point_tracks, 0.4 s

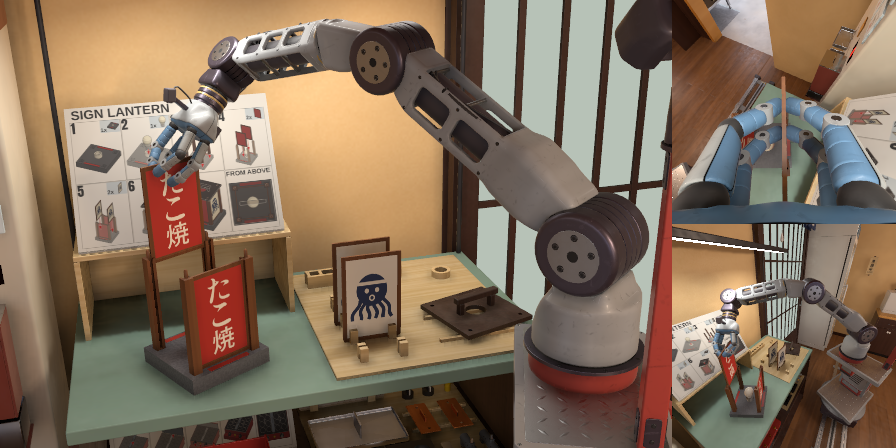R -317 -92 1523, -50 85 -19, -68 -24 70, 0, tips 18 -7 147, 18 7 147, -18 7 146, -18 -7 145. Base. Camera 1621, -3 -93 -36
0: (197.2, 119.2, 1.546)
1: (165.8, 174.0, 1.516)
2: (160.1, 171.9, 1.530)
3: (0.018, -0.007, 0.147)
4: (0.018, 0.007, 0.147)
5: (-0.018, 0.007, 0.146)
6: (-0.018, -0.007, 0.145)
base: (0.000, 0.000, 0.000)

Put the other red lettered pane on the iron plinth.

0: (198.0, 127.2, 1.551)
1: (166.8, 182.1, 1.522)
2: (160.9, 179.8, 1.536)
3: (0.018, 0.009, 0.139)
4: (0.018, -0.016, 0.134)
5: (-0.018, -0.014, 0.135)
6: (-0.018, 0.014, 0.134)
